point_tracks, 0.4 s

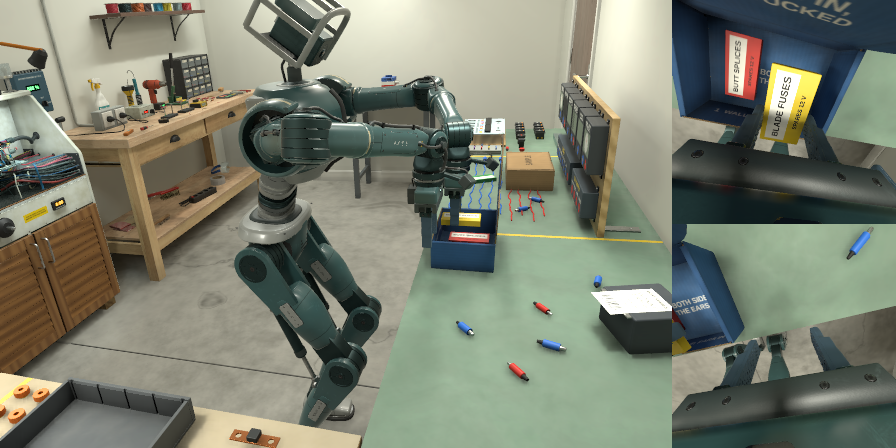R 209 24 1118, 8 92 38, -30 38 -87, 68. L 303 -20 1268, 8 92 38, -30 39 -87, 51. Base. Camera 607, -8 -92 -39
0: (428.0, 182.6, 1.072)
1: (431.3, 226.3, 1.156)
2: (425.7, 242.1, 1.079)
10: (455.5, 169.5, 1.221)
11: (453.3, 220.5, 1.237)
12: (456.0, 210.0, 1.299)
base: (0.000, 0.000, 0.000)

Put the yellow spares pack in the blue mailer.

0: (428.0, 182.6, 1.072)
1: (431.3, 226.3, 1.156)
2: (425.6, 242.1, 1.079)
10: (459.5, 194.4, 1.238)
11: (457.5, 244.2, 1.254)
12: (459.8, 233.2, 1.313)
